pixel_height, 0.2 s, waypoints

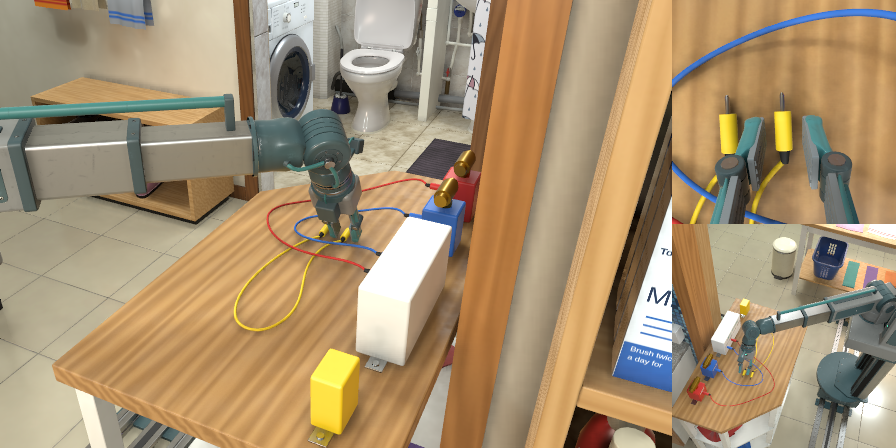R 25 555 914, 17 89 41, 93 -1 -36, 26. Base. Camera 575, 1 51 86, 100 -2 0

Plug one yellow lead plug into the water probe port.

R344229018500500500500 B500500500
